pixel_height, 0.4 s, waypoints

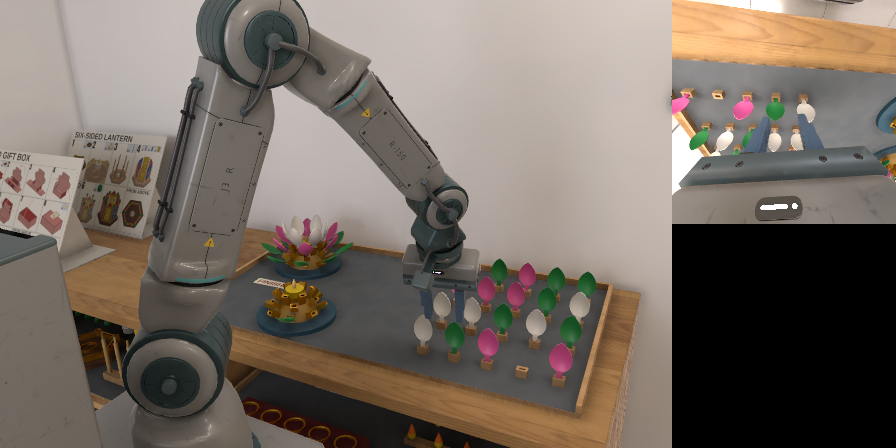R 151 463 855, 11 95 29, -94 0 34, 39. Base. Camera 568, -2 33 94, 100 5 0

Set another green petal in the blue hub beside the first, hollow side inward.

R452322085503518499500 B500500500
